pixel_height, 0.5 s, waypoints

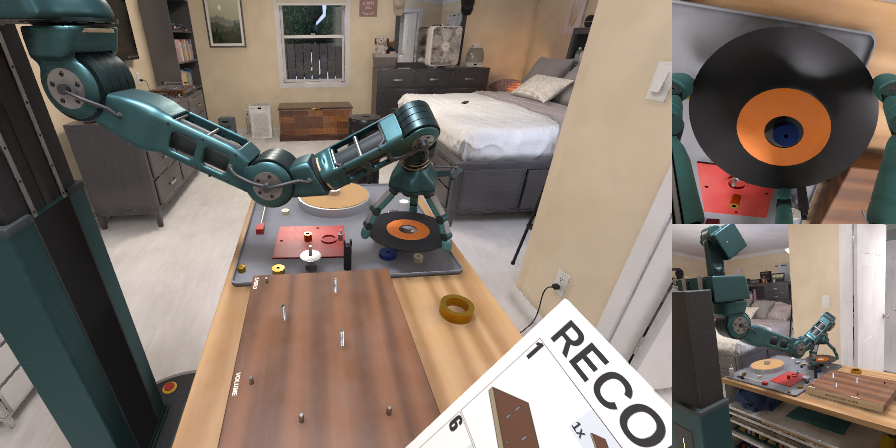R 150 361 650, 0 100 0, -30 0 -95, 148, tips 0 -94 147, 80 46 147, -81 47 147. Base. Camera 423, 0 47 88, 100 1 0

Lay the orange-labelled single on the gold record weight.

R412232066500514500500t500503501i495498502m505497503 B500500500
